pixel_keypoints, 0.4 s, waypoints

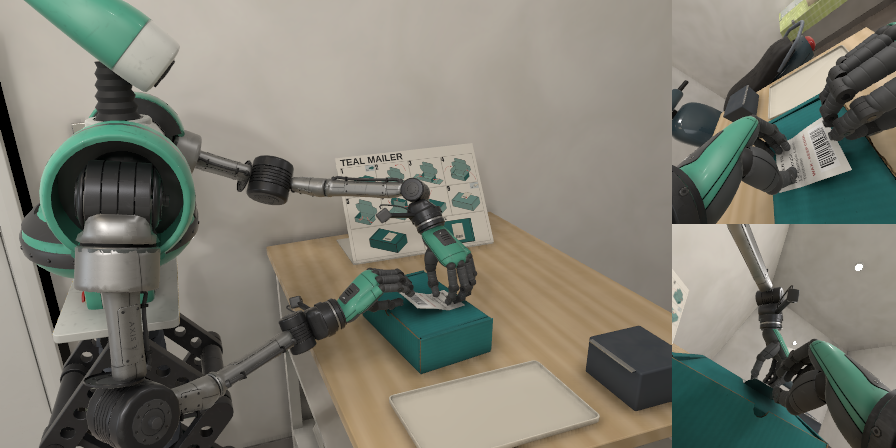R 126 138 1080, 87 22 45, 32 -93 -17, 16, tips 15 32 124, 21 63 126, 4 63 126, -12 62 121, -28 65 109. L 220 145 1119, 4 94 33, -55 -25 79, 27, tips 15 -25 124, 21 -66 124, 4 -69 125, -12 -70 121, -28 -72 109. Base. Camera 624, -5 -94 -35

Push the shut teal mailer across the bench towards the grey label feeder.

R490596485540626486548598486t500500501i500500500m500501500r500500500l500500500 L607529504599605502612615506t500499500i500498501m500501500l500500500 B500500500
